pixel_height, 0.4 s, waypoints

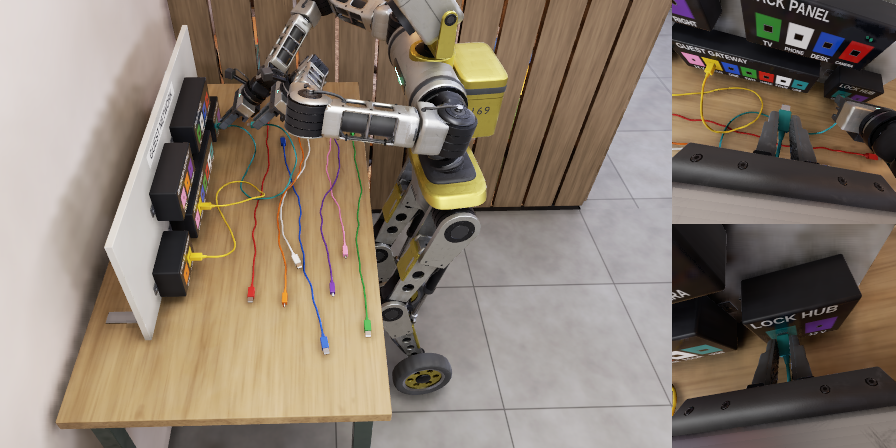R -331 980 1376, -70 71 -3, -3 0 100, 16. L -203 866 1220, -71 71 -2, -3 0 100, 16. Base. Camera 1039, 0 72 70, 100 0 0

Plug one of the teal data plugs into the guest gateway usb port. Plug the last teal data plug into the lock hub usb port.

R218122059500500502484 L257121172500500500484 B500500500
